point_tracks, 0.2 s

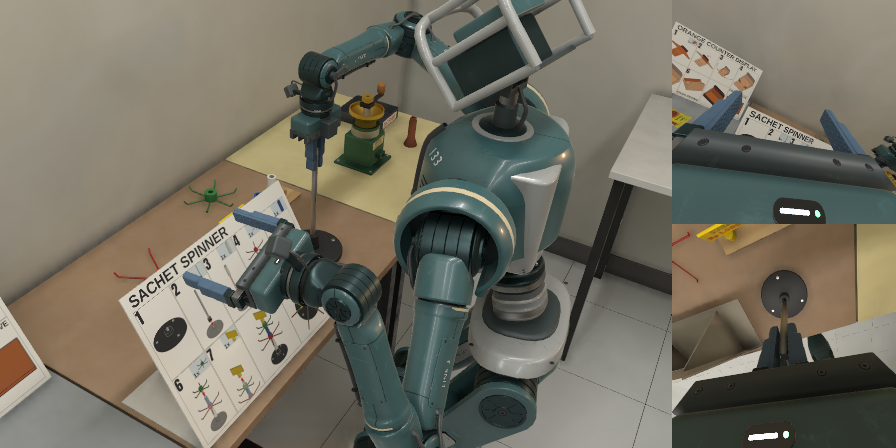R -46 -130 1490, -5 81 59, 60 -44 66, 11. L -161 32 968, -87 -27 42, 47 -71 53, 110. Base. Camera 1004, 5 -81 -58
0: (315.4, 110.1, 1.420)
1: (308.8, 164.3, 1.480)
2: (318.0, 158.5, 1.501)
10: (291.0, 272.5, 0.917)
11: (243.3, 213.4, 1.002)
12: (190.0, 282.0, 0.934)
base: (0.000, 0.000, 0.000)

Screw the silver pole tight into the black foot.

0: (315.3, 110.4, 1.419)
1: (305.8, 166.5, 1.472)
2: (320.9, 157.1, 1.506)
10: (291.1, 272.7, 0.917)
11: (243.4, 213.5, 1.002)
12: (190.0, 282.2, 0.933)
